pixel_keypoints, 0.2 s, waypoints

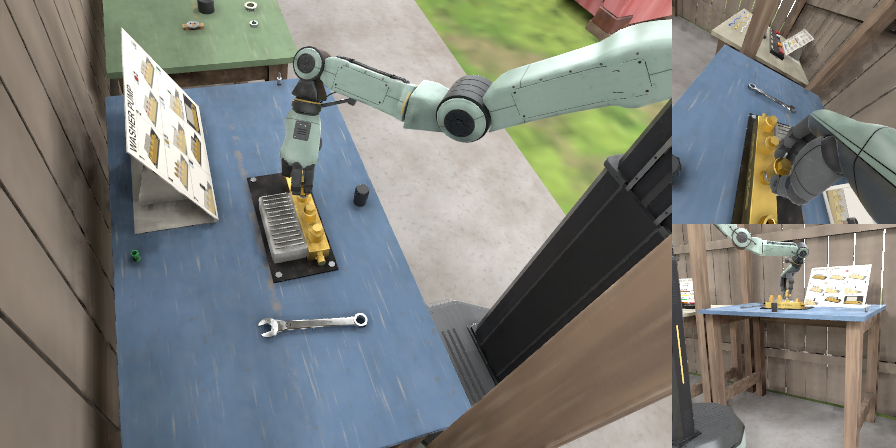R -74 -101 1135, -11 59 80, -16 78 -60, 25, tips 20 34 148, 31 77 150, 8 78 150, -13 52 67. Base. Camera 1817, 11 -59 -80

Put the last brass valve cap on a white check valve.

R471382505468430501466444508t501512497i499494498m500494498r500500500 B500500500
